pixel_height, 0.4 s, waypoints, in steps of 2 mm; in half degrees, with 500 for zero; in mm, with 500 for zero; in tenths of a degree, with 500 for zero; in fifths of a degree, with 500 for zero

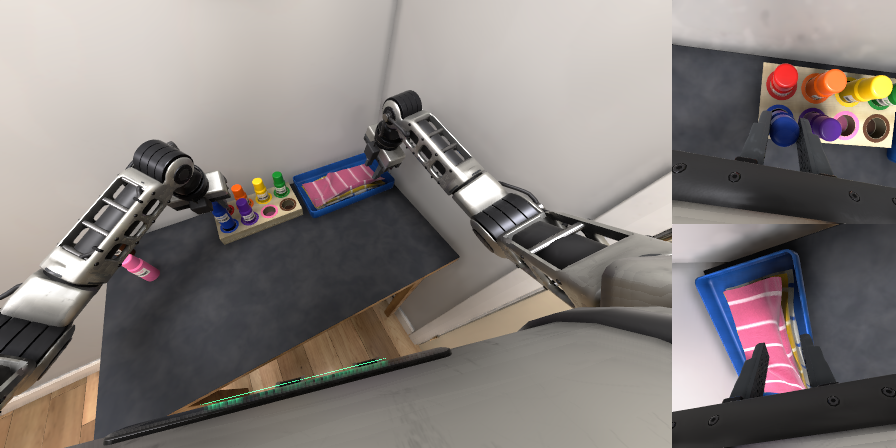R 107 439 503, -12 96 26, 43 29 -86, 36. L -301 431 360, -13 92 37, 94 0 34, 28. Base. Head -12 55. Camera 1314, 0 82 57, 100 0 0

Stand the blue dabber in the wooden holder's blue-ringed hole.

R372168438501500500500 L216206438500500500495 B500500500 E500500
